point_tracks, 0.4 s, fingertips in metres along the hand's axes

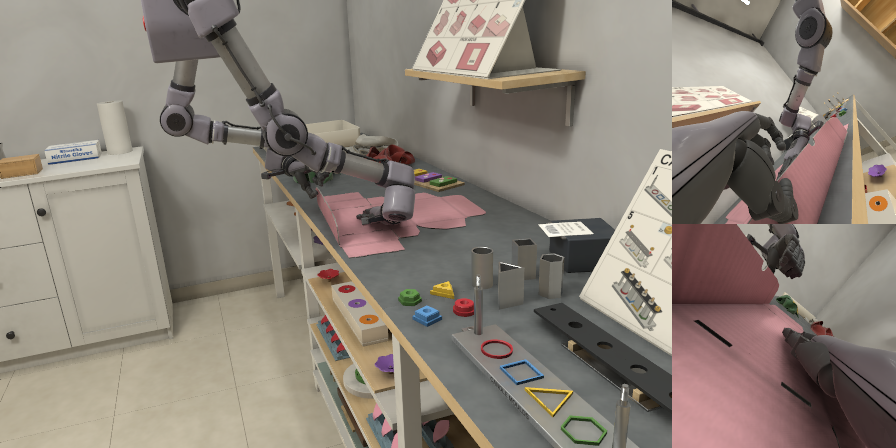R 118 43 1548, 2 78 62, -21 -61 77, 29, tips 56 104 74, 30 143 97, 5 153 102, -20 144 98, -43 119 90. L -45 -94 1622, 54 80 -27, -42 53 74, 22, tips 13 -22 107, 23 -75 110, 5 -44 74, -11 -40 66, -27 -38 59. Base. Camera 1318, -8 -94 -33
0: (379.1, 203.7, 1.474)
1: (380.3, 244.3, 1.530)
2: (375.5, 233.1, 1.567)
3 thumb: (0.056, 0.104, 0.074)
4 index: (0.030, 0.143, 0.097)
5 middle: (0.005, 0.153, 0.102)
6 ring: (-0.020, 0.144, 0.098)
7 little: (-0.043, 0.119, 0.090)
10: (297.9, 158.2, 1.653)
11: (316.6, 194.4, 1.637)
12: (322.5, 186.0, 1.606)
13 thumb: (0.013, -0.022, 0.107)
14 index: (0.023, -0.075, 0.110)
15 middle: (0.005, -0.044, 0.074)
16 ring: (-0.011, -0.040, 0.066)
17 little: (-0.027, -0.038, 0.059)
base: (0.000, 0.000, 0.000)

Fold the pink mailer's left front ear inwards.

0: (377.5, 205.8, 1.477)
1: (378.2, 245.6, 1.534)
2: (374.7, 238.2, 1.561)
3 thumb: (0.056, 0.104, 0.075)
4 index: (0.029, 0.139, 0.101)
5 middle: (0.005, 0.143, 0.112)
6 ring: (-0.020, 0.143, 0.099)
7 little: (-0.044, 0.121, 0.086)
10: (293.9, 157.8, 1.709)
11: (311.5, 193.2, 1.694)
12: (317.5, 184.3, 1.659)
13 thumb: (0.015, -0.018, 0.108)
16 ring: (-0.011, -0.040, 0.065)
